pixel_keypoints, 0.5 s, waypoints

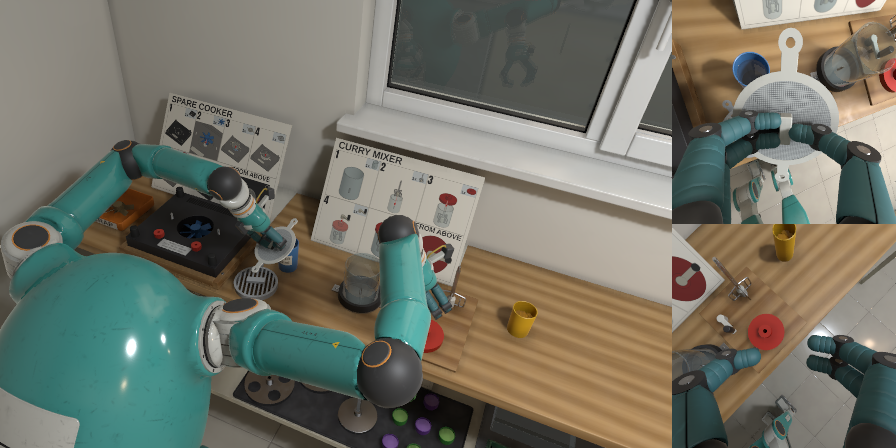R 201 157 1166, 38 59 71, 39 60 -70, 45, tips 0 -32 130, 12 31 131, -12 30 131. L -150 51 1350, 37 59 72, 72 30 -62, 6, tips 0 13 129, 12 -10 130, -12 -10 130. Base. Camera 1043, 6 -78 -63

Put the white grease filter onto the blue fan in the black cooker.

R578565500587596498601624502t500500500i500499500m500500500 L377460533402504539401496535t500487491i500511494m500511494 B500500500
